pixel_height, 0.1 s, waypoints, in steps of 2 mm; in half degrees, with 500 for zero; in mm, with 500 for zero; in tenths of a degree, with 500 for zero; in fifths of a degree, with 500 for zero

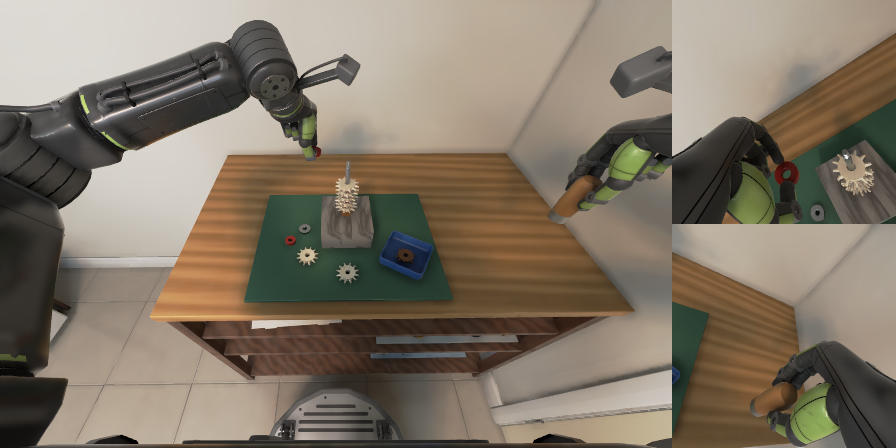R 358 240 270, -1 100 0, 40 0 91, 19, tips 14 28 124, 24 65 126, 6 60 124, -10 43 56, -22 42 51. L -47 291 454, 13 99 0, 0 0 -100, 11, tips 18 -28 106, 17 -65 108, 6 -44 67, -10 -41 59, -21 -41 54. Base. Head 0 49. Camera 1350, 0 75 66, 100 0 0

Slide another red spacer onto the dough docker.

R584192555500501500486t504522493i498485495m501495499r500500500l500500500 L342149533501500500497t500498499i501502499m500500500r500500500l500500500 B500500500 E505496
